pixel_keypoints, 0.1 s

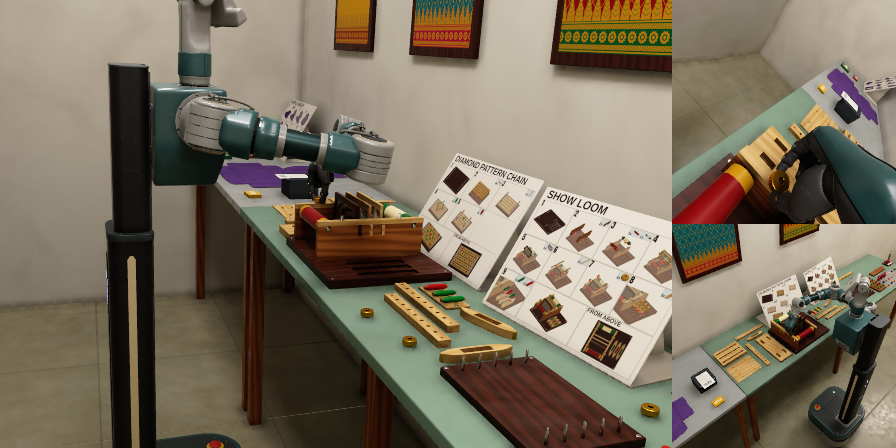R -49 -75 1911, -5 97 25, -56 -23 79, 11, tips 12 28 125, 18 64 126, 6 44 69, -10 42 62, -22 40 56. Base. Camera 1348, 5 -97 -25

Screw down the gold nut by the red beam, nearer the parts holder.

R484394500483459502479457498t504500500i497501500m500500500r500500500l500500500 B500500500
